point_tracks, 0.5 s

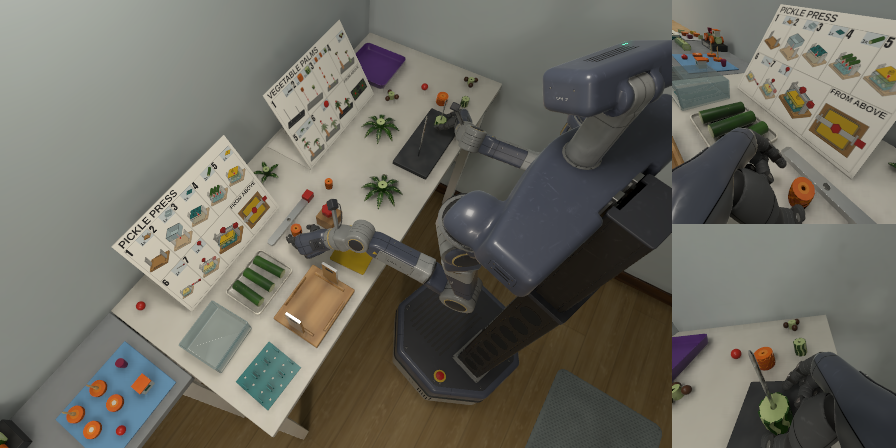R 379 -362 1475, -50 -11 86, 69 -64 33, 36, tips 15 11 124, 15 81 125, 6 44 73, -10 41 63, -22 40 58. L -109 25 1264, -33 -22 92, 87 -44 21, 31, tips 15 -15 124, 15 -79 125, 6 -43 75, -10 -40 66, -21 -39 59. Base. Camera 1170, -3 -49 -87
0: (469.2, 116.2, 1.372)
1: (437.8, 124.6, 1.465)
2: (447.5, 115.7, 1.484)
3: (0.015, 0.011, 0.124)
4: (0.015, 0.081, 0.125)
5: (0.006, 0.044, 0.073)
6: (-0.010, 0.041, 0.063)
7: (-0.022, 0.040, 0.058)
10: (309.9, 241.4, 1.154)
11: (306.3, 227.5, 1.269)
12: (291.3, 235.0, 1.259)
13: (0.015, -0.015, 0.124)
14: (0.015, -0.079, 0.125)
15: (0.006, -0.043, 0.075)
16: (-0.010, -0.040, 0.066)
17: (-0.021, -0.039, 0.059)
base: (0.000, 0.000, 0.000)

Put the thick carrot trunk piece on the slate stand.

0: (481.6, 104.2, 1.360)
1: (447.3, 118.4, 1.441)
2: (453.2, 107.5, 1.465)
3: (0.016, 0.011, 0.124)
4: (0.015, 0.083, 0.125)
5: (0.006, 0.044, 0.074)
6: (-0.010, 0.040, 0.066)
7: (-0.022, 0.039, 0.060)
10: (310.1, 241.4, 1.154)
11: (306.4, 227.5, 1.269)
12: (291.5, 235.0, 1.258)
17: (-0.021, -0.039, 0.060)
